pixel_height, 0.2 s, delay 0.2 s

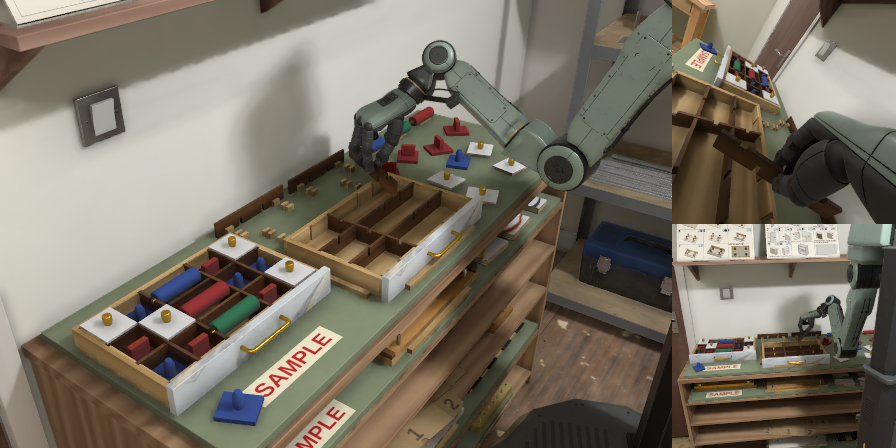R 75 648 1339, -17 98 -6, -90 -18 -39, 0, tips 19 46 148, 31 65 150, 8 66 149, -13 52 67. Base. Camera 777, 0 51 86, 100 1 0

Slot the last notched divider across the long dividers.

R387172128501466496499t503521492i497489496m499491496r500500500 B500500500
